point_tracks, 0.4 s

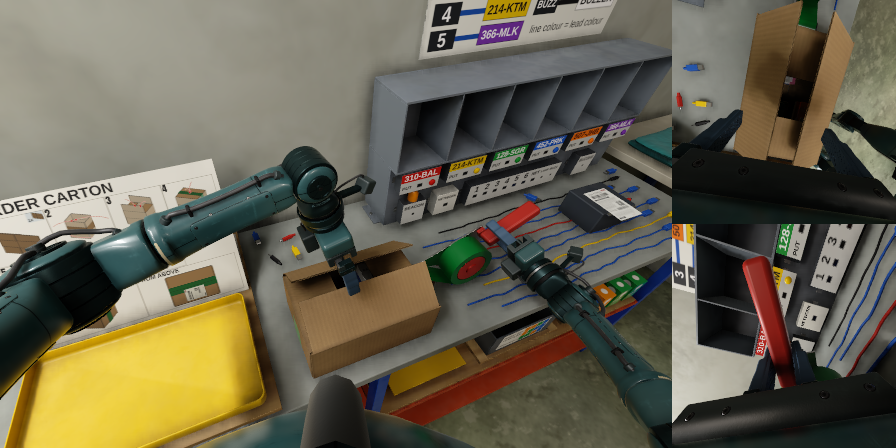R 354 13 745, -37 -64 67, 44 51 73, 22. L 7 69 597, 20 65 73, 37 64 -67, 110. Base. Head 0 44. Camera 659, 0 -72 -70
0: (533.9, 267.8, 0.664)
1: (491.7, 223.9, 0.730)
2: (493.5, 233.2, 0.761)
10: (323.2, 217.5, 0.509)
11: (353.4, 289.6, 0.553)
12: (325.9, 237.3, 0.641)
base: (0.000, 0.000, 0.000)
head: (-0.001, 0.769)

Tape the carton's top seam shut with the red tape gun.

0: (542.4, 266.5, 0.666)
1: (500.3, 225.0, 0.739)
2: (501.0, 229.5, 0.754)
10: (323.0, 218.0, 0.508)
11: (353.2, 290.0, 0.553)
12: (325.7, 237.6, 0.640)
base: (-0.005, 0.014, 0.004)
